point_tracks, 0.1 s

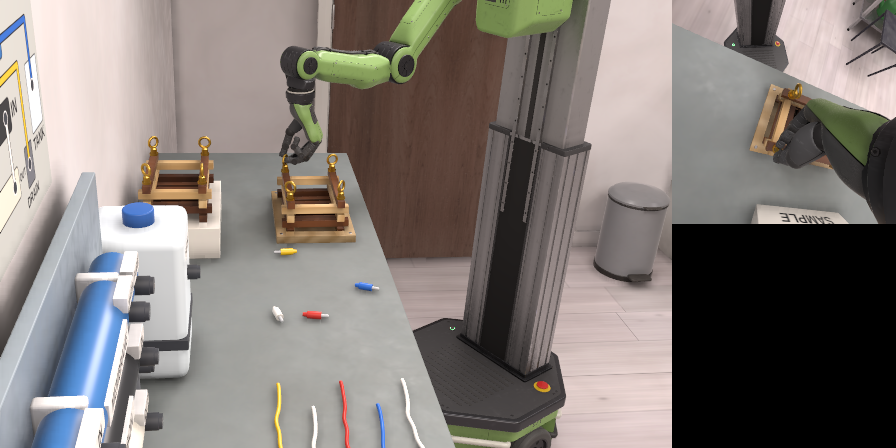R -110 -159 1837, -60 69 41, 79 60 13, 4, tips 16 36 125, 20 56 127, 4 53 125, -10 40 66. Base. Camera 784, 5 -90 -43
0: (317.8, 115.4, 1.788)
1: (283.4, 151.0, 1.836)
2: (291.5, 157.3, 1.839)
3: (0.016, 0.036, 0.125)
4: (0.020, 0.056, 0.127)
5: (0.004, 0.053, 0.125)
6: (-0.010, 0.040, 0.066)
base: (0.000, 0.000, 0.000)

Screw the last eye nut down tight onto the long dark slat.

0: (310.6, 120.1, 1.758)
1: (283.5, 151.8, 1.837)
2: (289.0, 158.1, 1.834)
3: (0.014, 0.057, 0.117)
4: (0.020, 0.046, 0.123)
5: (0.005, 0.045, 0.121)
6: (-0.010, 0.041, 0.065)
base: (0.000, 0.000, -0.001)
